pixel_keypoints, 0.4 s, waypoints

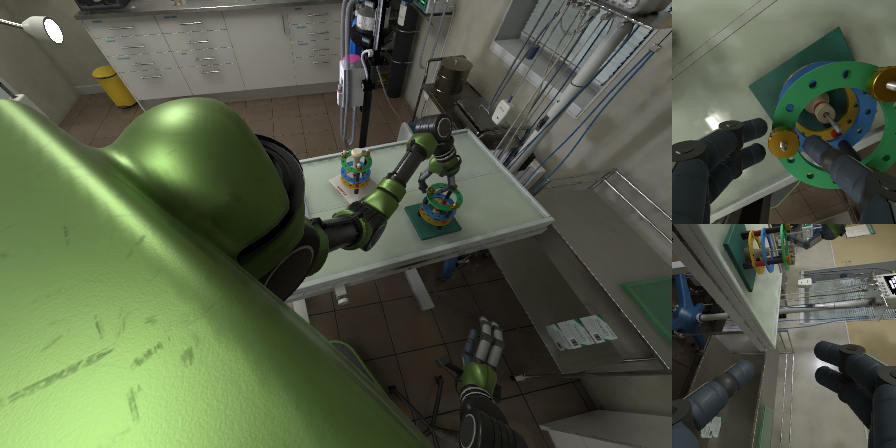R 341 251 570, 46 -64 62, 8 -67 -74, 49, tips 0 -34 145, 12 33 146, -12 33 146. L 336 -121 848, 0 55 84, 93 31 -20, 30, tips 0 25 146, 12 -22 147, -12 -22 146. Base. Head 52 57. Camera 812, 0 -55 -84

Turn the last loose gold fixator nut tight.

R637737500t500500500i500499500m500499500 L607408499598445510590450489t500491500i500509500m500508500 B500500500
